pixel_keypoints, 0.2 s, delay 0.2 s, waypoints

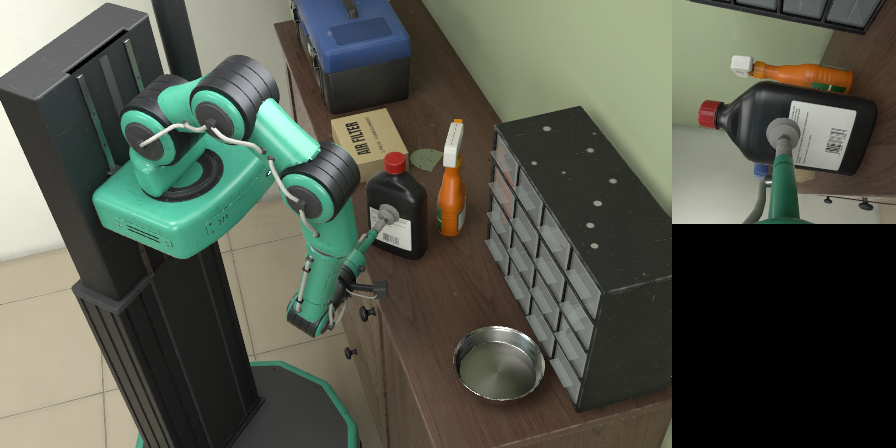R 101 -21 1545, 52 -62 58, 28 77 57, 0. Camera 1185, -8 -71 -70

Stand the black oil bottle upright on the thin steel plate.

R518532496550465495553477495
